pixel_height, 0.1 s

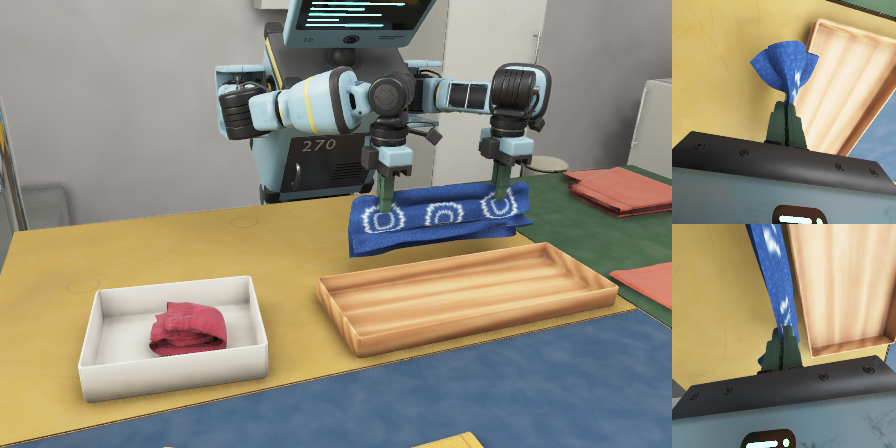R 100 395 1011, 0 100 0, 34 0 -94, 2. L 337 394 1092, 0 100 0, 33 0 -94, 2. Base. Camera 546, 1 40 92, 100 -2 0

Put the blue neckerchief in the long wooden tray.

R384204152500500500503 L498192152500500500503 B500500500
